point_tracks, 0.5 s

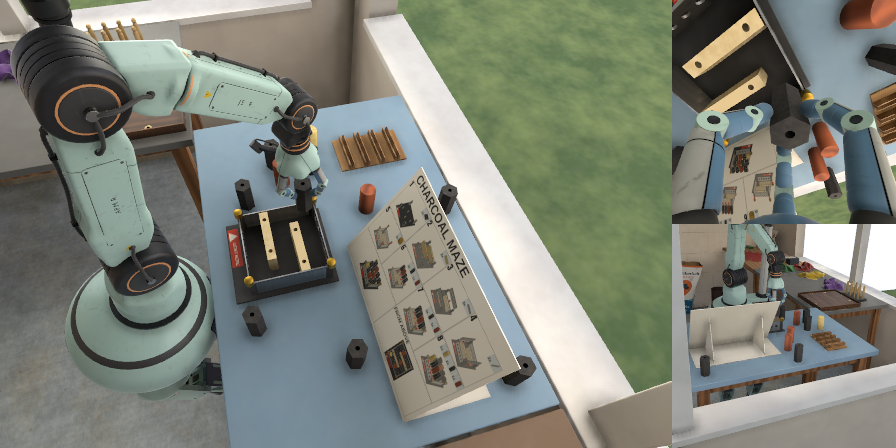R -80 -81 971, 0 52 86, 72 -59 36, 35, tips 0 -22 146, 24 14 147, -24 14 147. Base. Camera 932, 1 -55 -84
0: (295.7, 153.1, 0.868)
1: (290.8, 194.5, 0.961)
2: (308.9, 180.8, 0.981)
3: (0.000, -0.022, 0.146)
4: (0.024, 0.014, 0.147)
5: (-0.024, 0.014, 0.147)
base: (0.000, 0.000, 0.000)

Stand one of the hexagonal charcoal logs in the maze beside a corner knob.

0: (297.0, 169.1, 0.910)
1: (294.7, 205.3, 1.006)
2: (307.5, 195.5, 1.020)
3: (0.000, -0.017, 0.144)
4: (0.008, 0.009, 0.140)
5: (-0.009, 0.009, 0.141)
